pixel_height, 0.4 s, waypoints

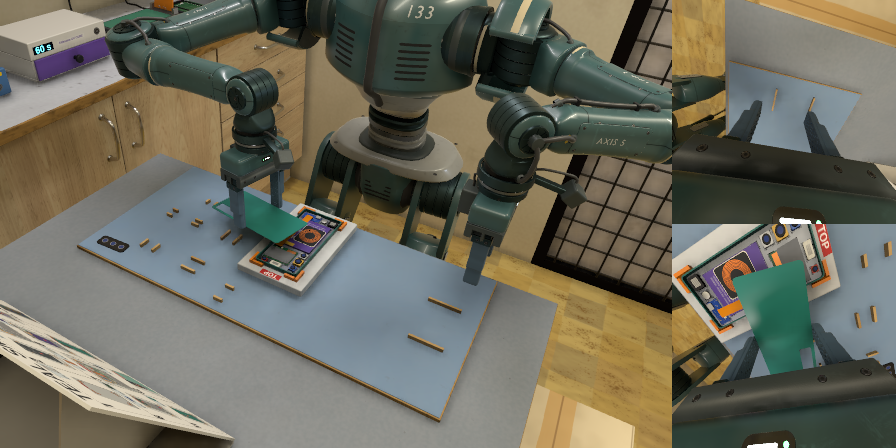R -91 555 744, 4 100 -7, -64 -2 -76, 75. L 237 485 563, 1 100 0, -46 0 -89, 60. Base. Camera 616, 5 61 79, 100 -8 0

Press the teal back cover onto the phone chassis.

R275215061500415503493
